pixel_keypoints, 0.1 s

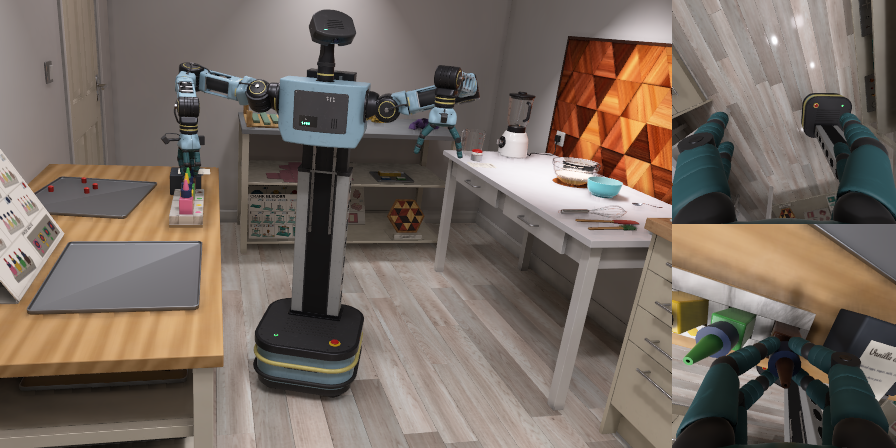R -504 -180 1983, -8 94 34, -49 -33 81, 8, tips 19 -11 130, 19 12 130, -19 14 130, -19 -12 130. L 315 -226 1781, -7 94 34, -99 -12 11, 112, tips 19 66 131, 19 -66 131, -19 -66 131, -19 66 131. Base. Camera 1482, 7 -94 -33

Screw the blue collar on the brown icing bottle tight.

R353369500353422502352420498t500503499i500494498m500493498r500506498 L606331500579386500622393500 B500500500
